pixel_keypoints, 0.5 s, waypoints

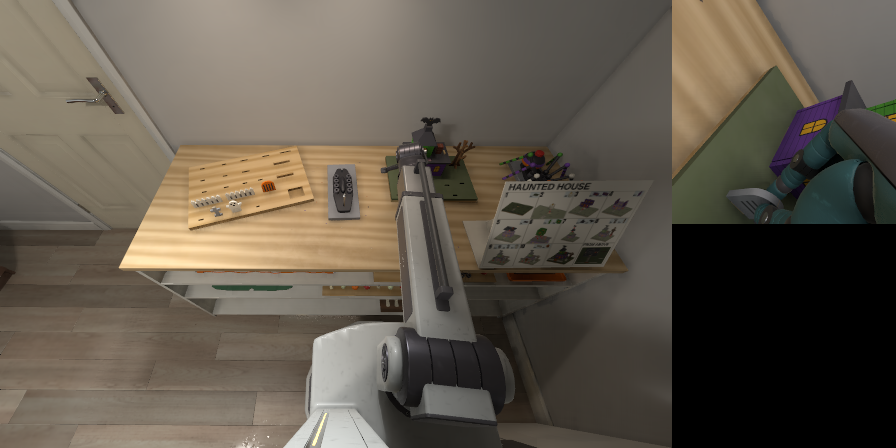R 277 -182 990, 32 57 76, 4 -80 59, 0, tips 21 38 123, 21 54 121, 5 29 74, -8 26 70, -18 29 63. Base. Head 0 57. Camera 800, 0 -54 -84

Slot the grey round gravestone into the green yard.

R566393501570434497569426504t506486499i499509502m500500500r500500498l501500502 B500500500
